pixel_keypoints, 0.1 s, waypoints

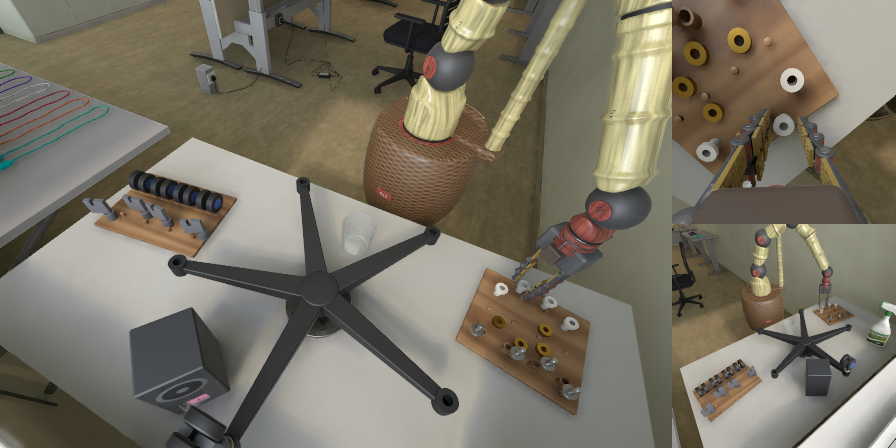R 462 142 727, -5 62 78, -35 -74 57, 37. Base. Camera 679, 6 -63 -78

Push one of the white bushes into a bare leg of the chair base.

R720546500691592514686580485 B501500500
